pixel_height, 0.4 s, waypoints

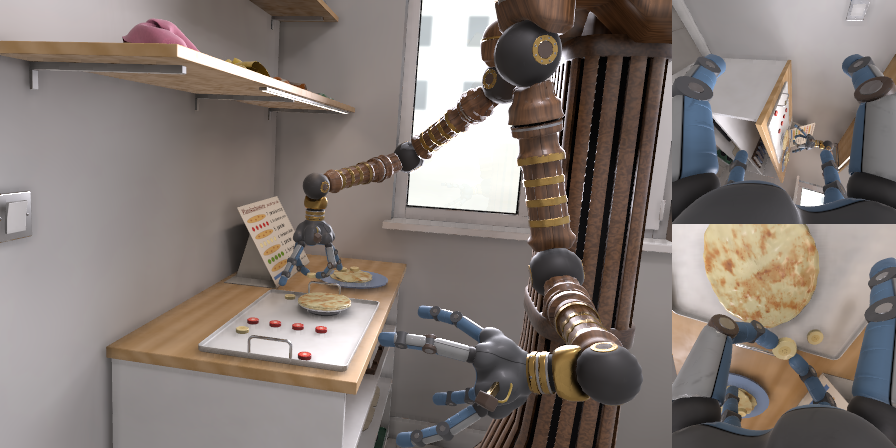R -50 428 1651, 1 100 1, -79 0 62, 29, tips 0 -24 162, 135 0 166, 0 24 163, -134 0 167. L 152 369 843, -83 25 49, -51 -68 -53, 195, tips 0 110 179, 110 0 179, 0 -110 179, -110 0 179. Base. Camera 512, 1 16 99, 100 -5 0

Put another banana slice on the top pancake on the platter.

R330266084500499500497t500500499i501500499m500498499r500500500 L416370143500500500500m500500500 B500500500
